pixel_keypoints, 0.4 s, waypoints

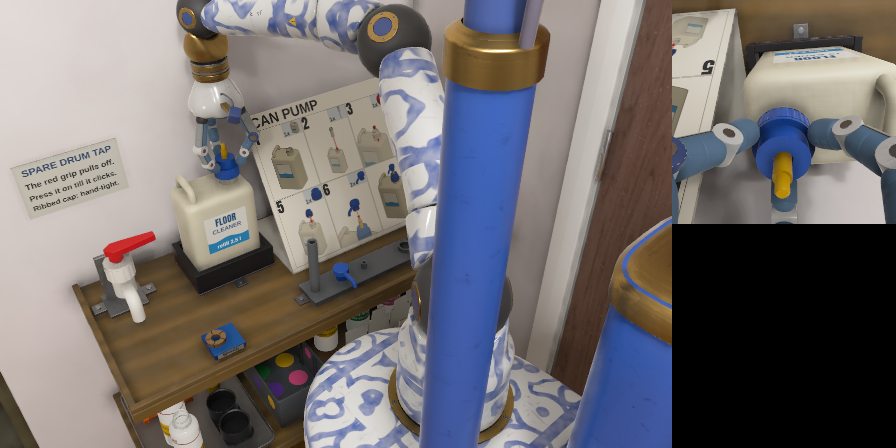R -193 -114 1108, 4 83 56, -100 2 5, 36, tips 0 -26 146, 22 13 146, -22 13 146. Base. Camera 781, -3 -81 -59

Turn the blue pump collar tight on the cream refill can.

R377306501407395512371410490t500498501i503501500m494503501 B500500500
